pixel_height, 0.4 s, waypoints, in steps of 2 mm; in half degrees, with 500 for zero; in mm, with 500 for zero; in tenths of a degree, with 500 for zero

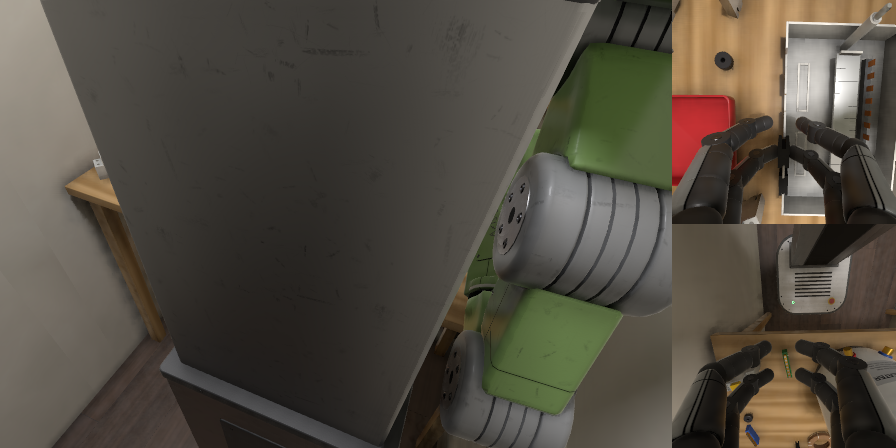R 270 524 442, 0 100 0, -94 0 35, 25, tips 19 -21 146, 18 20 147, -18 20 147, -18 -20 147. L -114 596 784, 22 97 -8, -35 0 -94, 24, tips 18 20 146, 18 -20 147, -18 -12 145, -18 12 145. Base. Camera 1442, 6 68 73, 100 -8 0

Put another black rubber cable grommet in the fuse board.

R461276459500500500501t500500500i500500500m500500500r500500500 L270182420500500500501t500500500i500500500m500516493r500485493 B500500500
